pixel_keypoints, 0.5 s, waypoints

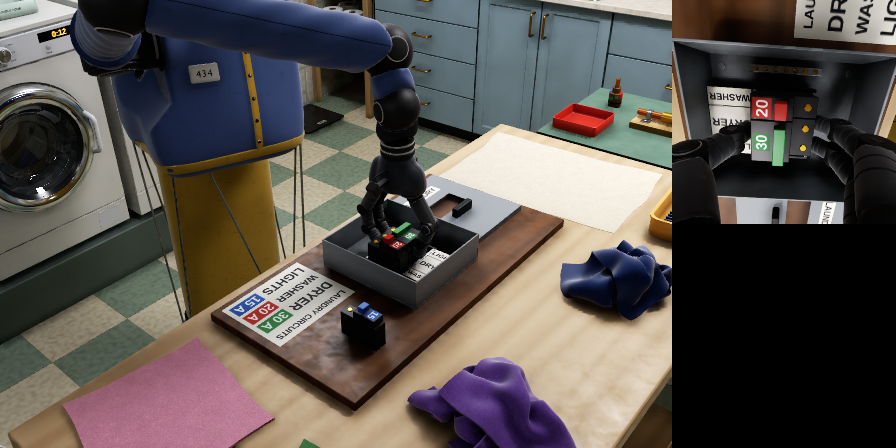R 117 27 1336, 6 84 53, -74 -32 59, 69, tips 0 -49 176, 15 43 178, -15 43 178. Base. Camera 808, -5 -85 -53

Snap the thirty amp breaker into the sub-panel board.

R560436500582533497541507502t500494500i500507500m500507500 B500500500
